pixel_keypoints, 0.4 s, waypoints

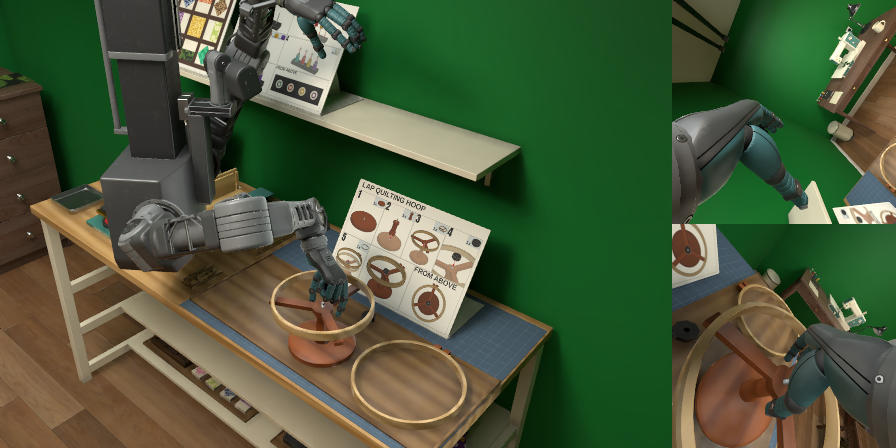R -24 195 1559, -20 93 32, 75 35 -57, 47, tips 15 4 124, 15 88 125, 7 43 69, -10 42 60. L 1 -354 1308, 54 72 43, -53 -10 84, 96, tips 15 12 123, 21 -106 124, 4 -106 125, -13 -107 122. Base. Camera 1098, 3 -86 -51

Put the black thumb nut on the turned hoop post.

R499541494480602493498616496t500506500i500495500m500500505r500498506 L467163500 B500500500
